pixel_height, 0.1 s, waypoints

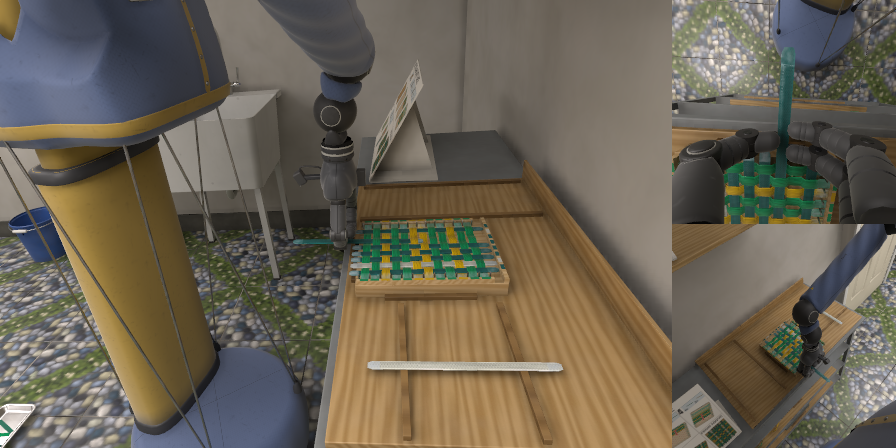R -25 454 798, -3 100 1, 10 -1 100, 7, tips 0 -16 159, 15 13 160, -15 13 160. Base. Camera 499, -4 46 89, 100 9 0

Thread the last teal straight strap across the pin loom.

R343239045500500500493t500505498i500497498m500497498 B500500500
